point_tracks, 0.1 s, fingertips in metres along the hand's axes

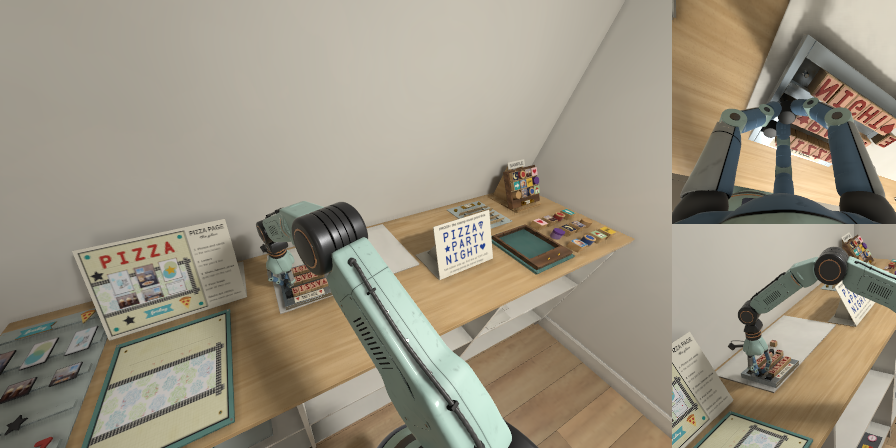R -190 212 832, 1 79 62, 94 -23 27, 16, tips 0 -12 147, 15 9 147, -16 8 147. Base. Camera 736, 0 -79 -62
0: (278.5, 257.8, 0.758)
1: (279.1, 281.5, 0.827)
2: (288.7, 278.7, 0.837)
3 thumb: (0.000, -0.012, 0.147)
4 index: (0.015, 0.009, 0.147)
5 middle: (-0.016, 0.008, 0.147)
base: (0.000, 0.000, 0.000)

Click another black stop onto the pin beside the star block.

0: (278.4, 258.4, 0.759)
1: (281.0, 281.5, 0.831)
2: (286.7, 279.8, 0.836)
3 thumb: (0.000, -0.007, 0.145)
4 index: (0.007, 0.005, 0.143)
5 middle: (-0.009, 0.005, 0.144)
